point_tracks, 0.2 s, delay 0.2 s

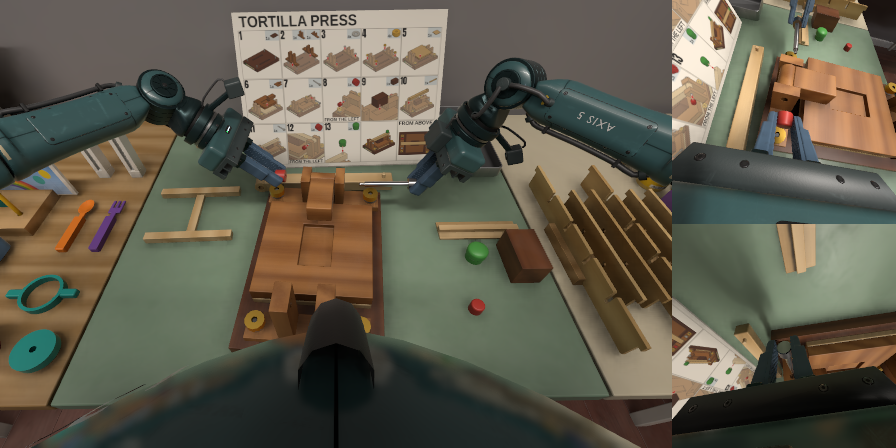R 144 -74 588, -46 54 71, 0 80 -60, 19. L -107 -89 588, 74 46 48, -7 77 -63, 21. Base. Head 0 51. Camera 501, 0 -63 -78
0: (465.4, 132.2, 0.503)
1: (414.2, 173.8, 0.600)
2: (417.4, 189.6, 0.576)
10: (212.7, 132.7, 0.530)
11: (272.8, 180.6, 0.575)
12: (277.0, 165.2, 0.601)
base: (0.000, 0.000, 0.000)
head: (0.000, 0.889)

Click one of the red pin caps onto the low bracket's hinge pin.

0: (455.0, 134.8, 0.507)
1: (405.6, 179.1, 0.598)
2: (406.5, 186.9, 0.585)
10: (212.8, 132.5, 0.529)
11: (274.0, 176.5, 0.581)
12: (276.1, 168.9, 0.593)
